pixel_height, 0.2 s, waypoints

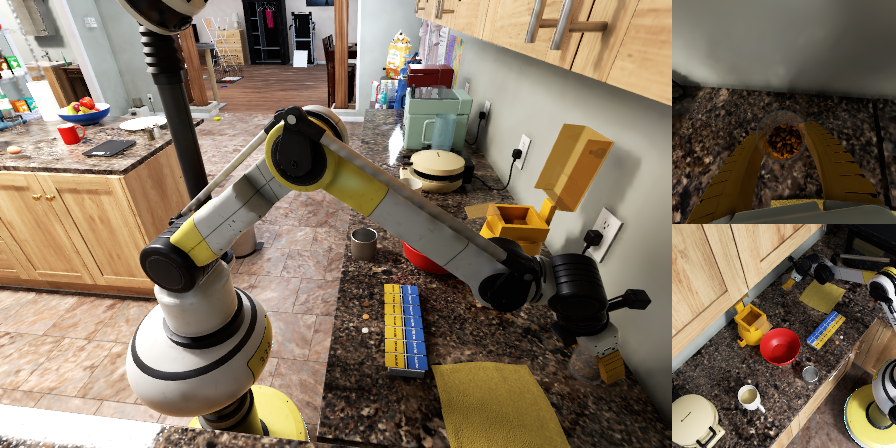R 484 564 380, 54 83 10, 19 0 -98, 55. Camera 627, -1 55 83, 100 1 0

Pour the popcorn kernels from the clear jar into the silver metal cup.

R582340098500491499491
